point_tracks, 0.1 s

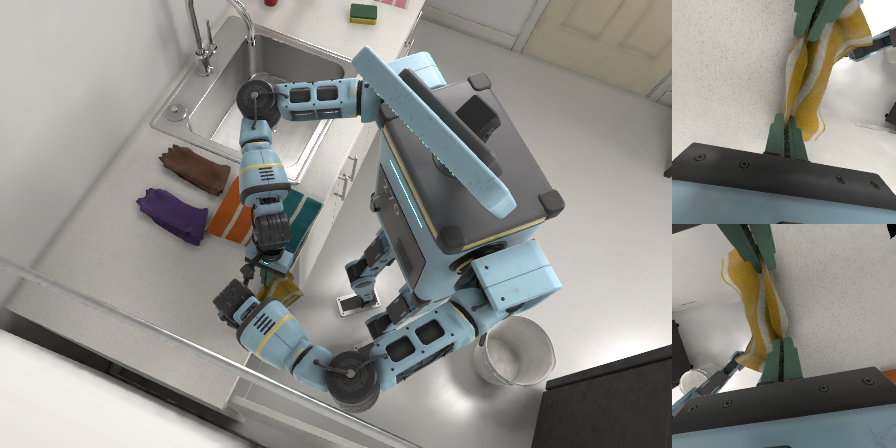R -182 146 1276, -17 65 74, -92 -37 11, 3. L -223 238 1232, -4 36 93, 92 38 -11, 4. Base. Camera 2173, 7 -43 -90
0: (268.9, 251.2, 1.187)
1: (269.6, 280.5, 1.275)
2: (261.7, 277.1, 1.278)
10: (239.9, 307.6, 1.120)
11: (251.0, 318.8, 1.231)
12: (242.6, 315.1, 1.234)
base: (0.000, 0.000, 0.000)

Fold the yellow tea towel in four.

0: (259.9, 248.4, 1.194)
1: (260.7, 277.6, 1.282)
2: (253.9, 274.6, 1.284)
10: (230.7, 303.6, 1.127)
11: (241.7, 314.9, 1.238)
12: (234.6, 311.7, 1.240)
